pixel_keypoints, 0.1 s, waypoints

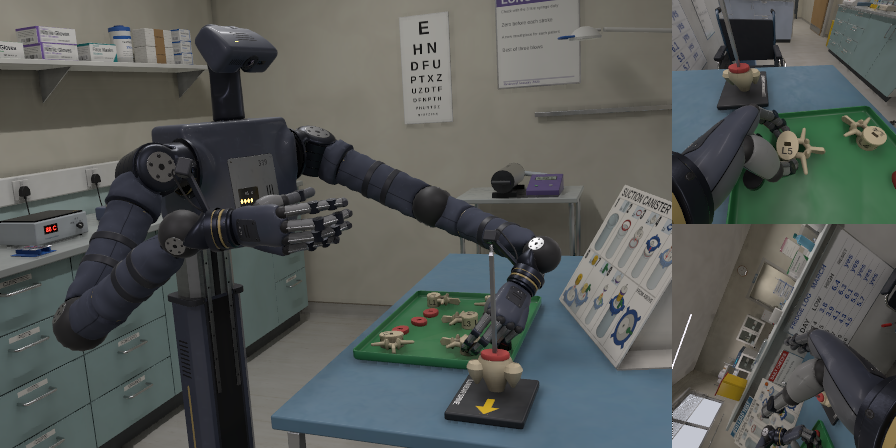R -18 -36 1018, 88 -30 35, 43 21 -88, 96, tips 15 -12 123, 21 106 124, 4 106 125, -13 107 122, -28 104 102. L 260 224 1316, -53 79 31, 27 -19 94, 42, tips 14 -18 124, 24 -76 125, 7 -74 125, -10 -40 60, -21 -40 54. Camera 492, -7 -98 -17

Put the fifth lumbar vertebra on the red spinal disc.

R412500500 L672598500635662494633675504t503474494i498515497m500513496r500500498l500500499
